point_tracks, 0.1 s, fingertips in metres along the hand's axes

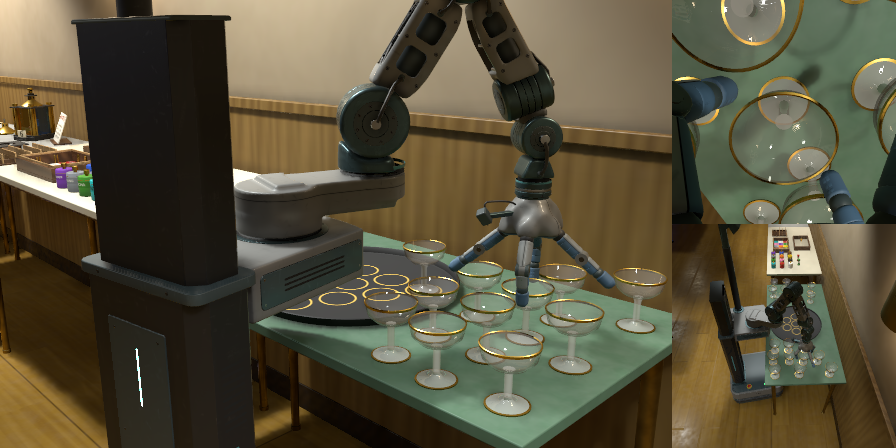R 335 106 1235, 2 97 26, 39 -24 89, 105, tips 0 -62 157, 130 0 132, 0 62 158, -130 0 132. Base. Camera 1227, -2 -97 -26
0: (530.5, 217.4, 1.204)
1: (521.3, 295.9, 1.179)
2: (532.0, 273.0, 1.291)
3 thumb: (0.000, -0.062, 0.157)
4 index: (0.130, 0.000, 0.132)
5 middle: (0.000, 0.062, 0.158)
6 ring: (-0.130, 0.000, 0.132)
base: (0.000, 0.000, 0.000)

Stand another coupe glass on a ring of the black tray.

0: (530.5, 217.4, 1.204)
1: (522.1, 294.1, 1.187)
2: (531.2, 274.5, 1.283)
3 thumb: (0.000, -0.052, 0.157)
5 middle: (0.000, 0.054, 0.158)
